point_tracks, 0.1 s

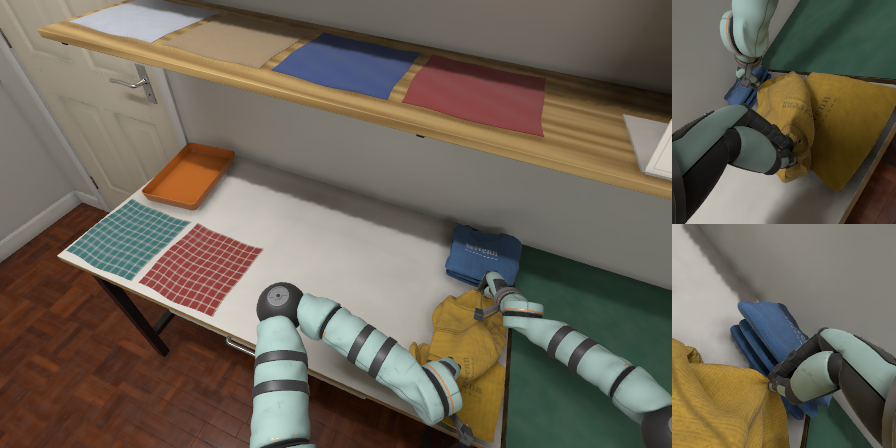R 404 177 943, -1 39 92, 12 -92 38, 0, tips 12 32 103, 18 37 104, 3 36 104. L 212 333 707, -5 68 74, -64 54 -54, 0, tips 11 -36 104, 18 -43 106, 4 -36 103. Base. Camera 1641, 5 -67 -74
0: (501.3, 276.9, 0.832)
1: (481.5, 290.9, 0.939)
2: (481.2, 283.8, 0.947)
3: (0.012, 0.032, 0.103)
4: (0.018, 0.037, 0.104)
5: (0.003, 0.036, 0.104)
10: (455.5, 362.0, 0.619)
11: (435.2, 387.8, 0.702)
12: (439.8, 380.1, 0.713)
13: (0.011, -0.036, 0.104)
14: (0.018, -0.043, 0.106)
15: (0.004, -0.036, 0.103)
base: (0.000, 0.000, 0.000)

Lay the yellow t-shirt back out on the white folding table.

0: (500.4, 277.4, 0.835)
1: (480.8, 291.4, 0.942)
2: (480.5, 284.1, 0.950)
3: (0.018, 0.068, 0.081)
4: (0.013, 0.013, 0.088)
5: (0.005, 0.025, 0.097)
13: (0.019, -0.073, 0.079)
14: (0.014, -0.015, 0.089)
15: (0.005, -0.028, 0.097)
